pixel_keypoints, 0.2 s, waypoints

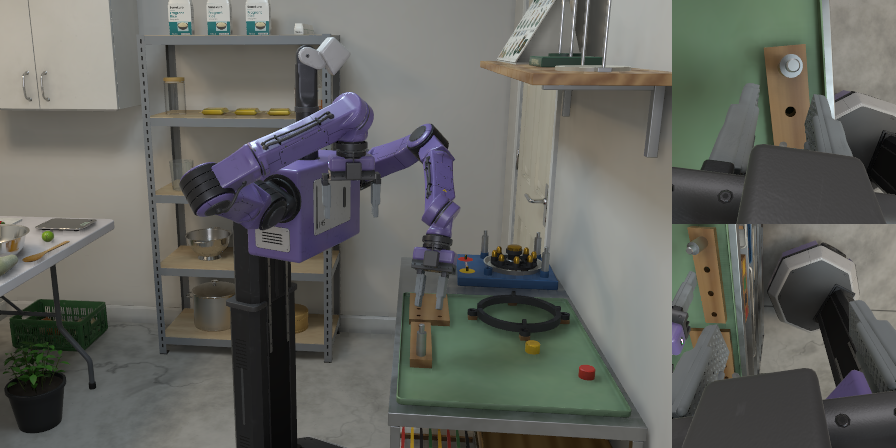R 33 -27 1476, 0 97 25, -99 3 -11, 94. L 212 180 1552, -16 98 -15, -93 -9 36, 38. Base. Camera 705, 0 -97 -25

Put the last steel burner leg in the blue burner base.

R514398500 L594548484573622485598628483 B500500500
